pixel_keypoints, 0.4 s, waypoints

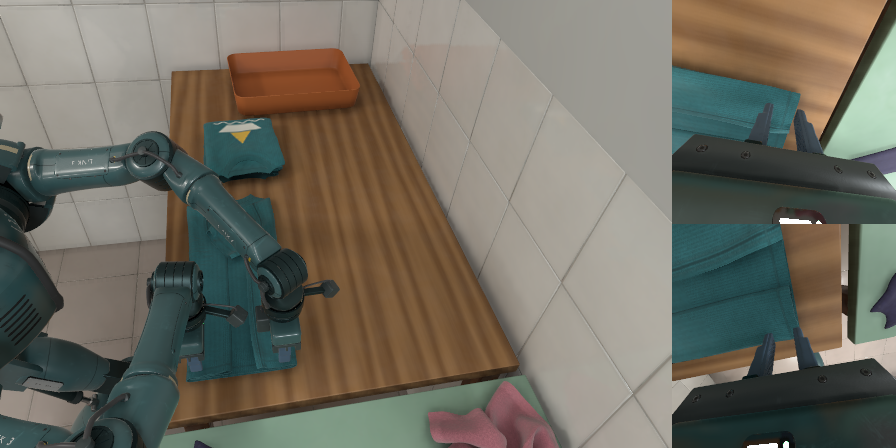R -248 234 912, -6 71 70, 18 70 -69, 27. L -96 223 936, -7 71 70, 19 70 -69, 30. Base. Camera 869, 6 -71 -70

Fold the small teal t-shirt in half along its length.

R352650517361687517361726514 L446635519448709518445673517 B500500500
